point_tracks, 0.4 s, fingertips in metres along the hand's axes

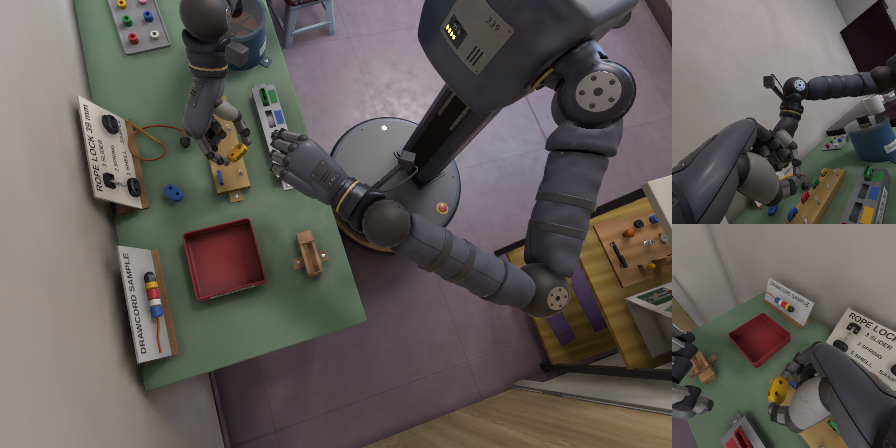R -184 -134 743, 38 50 78, -70 70 -10, 22, tips 15 22 124, 15 73 126, 6 44 65, -10 41 58, -21 41 52. L -86 -132 698, -59 -36 72, 54 49 68, 16, tips 15 -25 124, 15 -68 125, 6 -44 74, -10 -40 66, -21 -39 59. Base. Camera 812, 15 -28 -95
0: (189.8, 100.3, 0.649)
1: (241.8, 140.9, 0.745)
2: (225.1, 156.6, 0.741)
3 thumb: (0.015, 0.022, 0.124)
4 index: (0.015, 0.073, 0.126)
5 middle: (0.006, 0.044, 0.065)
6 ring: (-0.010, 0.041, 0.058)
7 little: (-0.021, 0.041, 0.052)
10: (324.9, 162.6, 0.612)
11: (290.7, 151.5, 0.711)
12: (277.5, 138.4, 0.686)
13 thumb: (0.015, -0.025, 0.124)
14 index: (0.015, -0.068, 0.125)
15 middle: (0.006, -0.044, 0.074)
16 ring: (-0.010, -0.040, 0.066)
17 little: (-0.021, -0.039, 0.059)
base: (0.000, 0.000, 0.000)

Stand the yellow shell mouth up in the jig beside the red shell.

0: (213.9, 86.4, 0.652)
1: (267.9, 128.9, 0.736)
2: (258.8, 140.3, 0.734)
3 thumb: (0.015, 0.029, 0.123)
4 index: (0.016, 0.066, 0.124)
6 ring: (-0.010, 0.042, 0.057)
7 little: (-0.021, 0.040, 0.053)
10: (324.8, 162.7, 0.612)
11: (290.5, 151.5, 0.710)
12: (277.5, 138.6, 0.686)
14 index: (0.015, -0.068, 0.126)
15 middle: (0.006, -0.044, 0.075)
17 little: (-0.021, -0.038, 0.059)
